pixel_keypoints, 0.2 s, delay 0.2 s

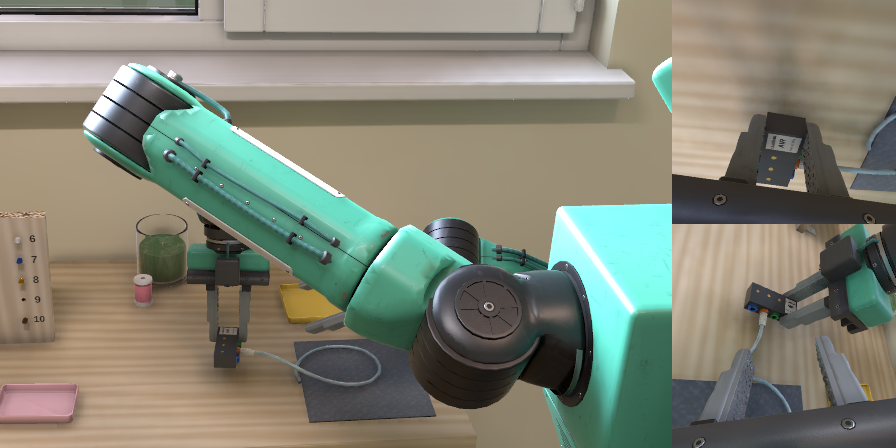R -30 106 1471, -81 33 48, -14 -91 38, 50. L -149 150 1554, -3 98 19, 100 2 3, 29. Camera 901, 5 -89 -46

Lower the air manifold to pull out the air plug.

R561559491489640491481565491 L400535504399661502385657506
